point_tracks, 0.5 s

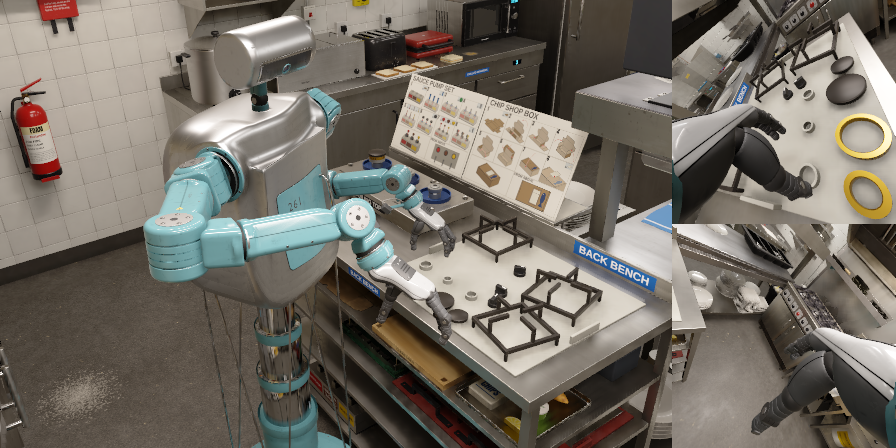R 133 177 1114, 5 88 47, 89 18 -43, 96, tips 15 -12 123, 21 106 124, 4 106 125. L 267 71 1807, 5 88 47, -91 -15 39, 82, tips 15 1 124, 21 -96 125, 4 -95 125. Base. Camera 1006, -5 -88 -47
0: (411.8, 266.0, 1.058)
1: (381.0, 316.6, 1.139)
2: (443.4, 332.8, 1.090)
3: (0.015, -0.012, 0.123)
4: (0.021, 0.106, 0.124)
5: (0.004, 0.106, 0.125)
10: (430.2, 210.3, 1.750)
11: (412.2, 245.0, 1.827)
12: (447.0, 251.1, 1.787)
13: (0.015, 0.001, 0.124)
14: (0.021, -0.096, 0.125)
15: (0.004, -0.095, 0.125)
base: (0.000, 0.000, 0.000)

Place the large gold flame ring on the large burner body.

0: (411.7, 265.9, 1.058)
1: (380.9, 316.5, 1.139)
2: (443.3, 332.6, 1.089)
10: (415.4, 233.0, 1.698)
11: (399.1, 266.1, 1.781)
12: (431.1, 276.8, 1.726)
13: (0.016, 0.001, 0.124)
14: (0.021, -0.095, 0.125)
